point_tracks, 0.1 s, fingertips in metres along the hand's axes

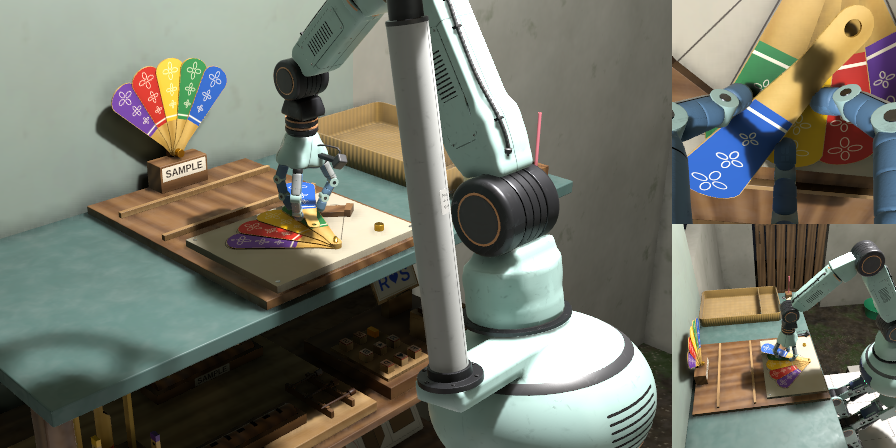R -62 -32 1808, -1 90 44, -94 15 -31, 45, tips 0 -34 147, 25 15 146, -24 15 146. Base. Camera 773, -1 -92 -40
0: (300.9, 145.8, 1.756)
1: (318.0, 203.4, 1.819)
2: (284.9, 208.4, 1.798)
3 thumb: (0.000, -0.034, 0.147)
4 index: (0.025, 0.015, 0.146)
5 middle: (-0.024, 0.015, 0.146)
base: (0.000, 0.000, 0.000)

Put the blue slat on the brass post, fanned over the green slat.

0: (319.7, 149.2, 1.744)
1: (333.6, 208.1, 1.802)
2: (307.4, 211.3, 1.790)
3 thumb: (0.000, -0.030, 0.146)
4 index: (0.024, 0.013, 0.145)
5 middle: (-0.023, 0.013, 0.145)
